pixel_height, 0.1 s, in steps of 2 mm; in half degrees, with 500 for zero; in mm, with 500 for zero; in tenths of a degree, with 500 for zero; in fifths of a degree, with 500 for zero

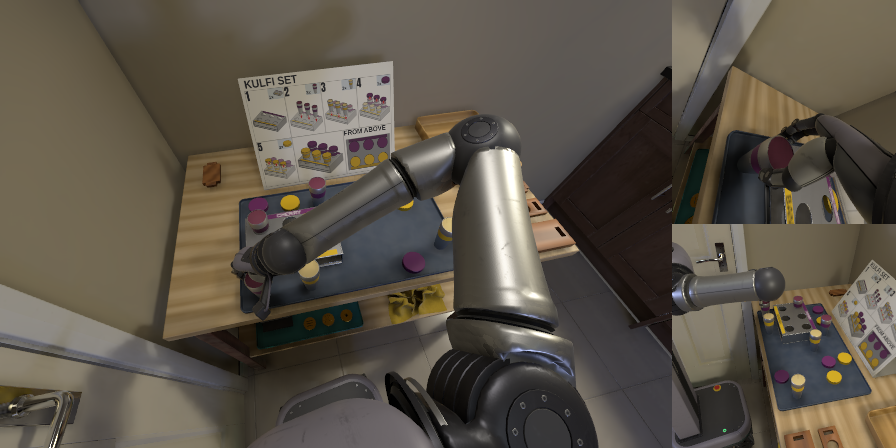R -168 533 229, 0 100 0, -90 0 43, 40, tips 13 12 104, 20 64 105, 5 64 105, -8 34 52. Base. Head -19 55. Camera 1424, 0 82 57, 100 0 0

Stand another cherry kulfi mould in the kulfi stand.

R255278447500500500485t502527494i499485497m500486496r500500498 B500500500 E501500
